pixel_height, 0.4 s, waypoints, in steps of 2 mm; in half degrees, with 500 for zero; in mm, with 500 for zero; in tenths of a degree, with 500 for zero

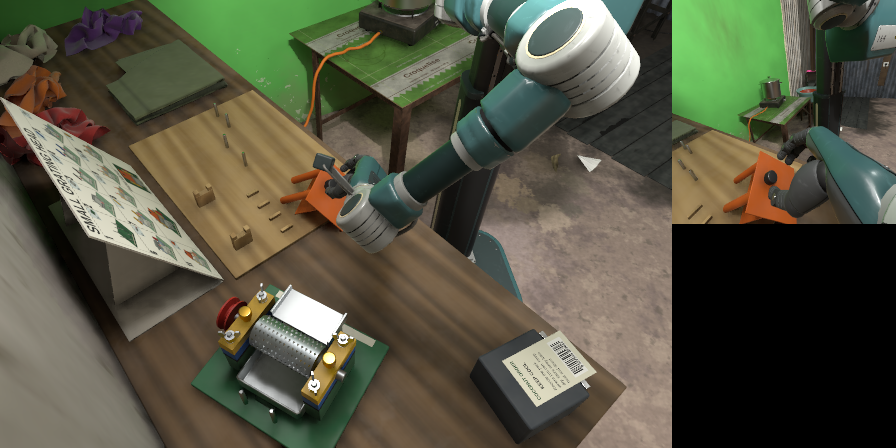R -4 621 624, -50 69 53, 62 -16 77, 38, tips 15 20 124, 23 73 125, 6 74 125, -10 40 66, -21 39 59. Base. Camera 1556, -1 77 64, 100 2 0

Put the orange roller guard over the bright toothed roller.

R343181455505467506501t500500500r500500500l500500500 B500500500
